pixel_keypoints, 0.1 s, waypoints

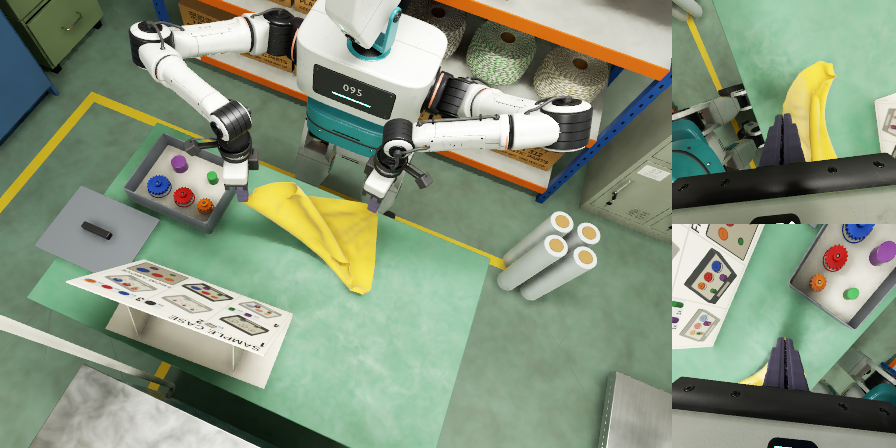R -221 -69 1082, -9 49 87, -5 -87 48, 1. L 93 -45 1112, -11 47 88, -49 74 -46, 2. Base. Camera 1171, 8 -41 -91

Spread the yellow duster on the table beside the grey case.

R413340467416398470417391468 L568402432554453438556446436 B500500500
